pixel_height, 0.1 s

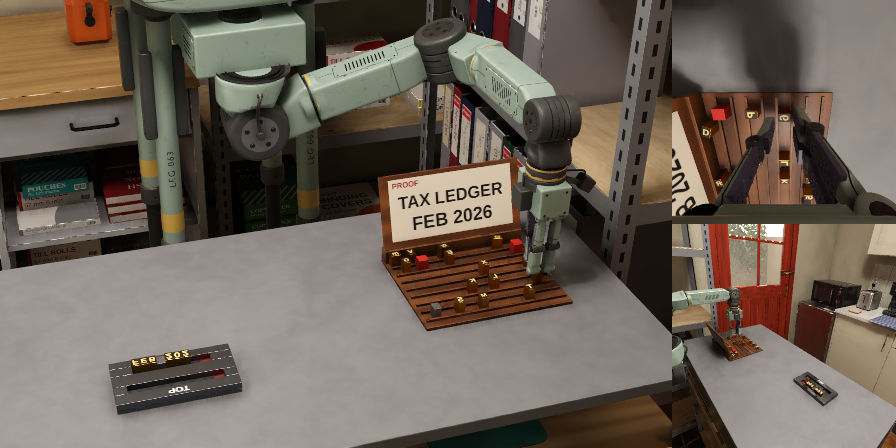R 325 945 1488, 0 100 0, 29 0 -96, 23. Base. Camera 998, 0 51 86, 100 0 0

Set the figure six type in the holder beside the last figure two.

R535258048
